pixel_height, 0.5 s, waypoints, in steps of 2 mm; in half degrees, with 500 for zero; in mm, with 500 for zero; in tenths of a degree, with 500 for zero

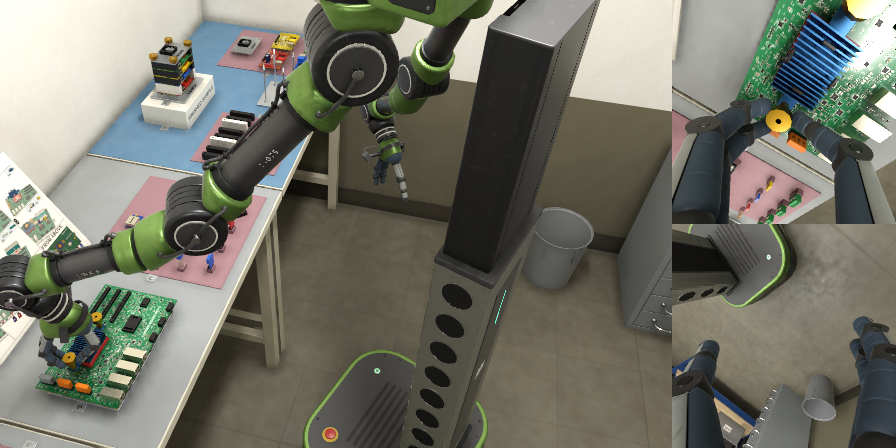R 190 1200 1393, 11 95 -29, -43 31 85, 126, tips 0 -75 146, 12 74 147, -12 74 147. L -502 1061 700, -16 99 -4, 97 17 20, 17, tips 0 15 146, 12 -21 147, -12 -18 147. Base. Camera 2000, 1 70 72, 100 -2 0

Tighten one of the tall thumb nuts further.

R391186400500500500500i500500500m500500500 L071357469500569500483t500467479i500528487m500529485
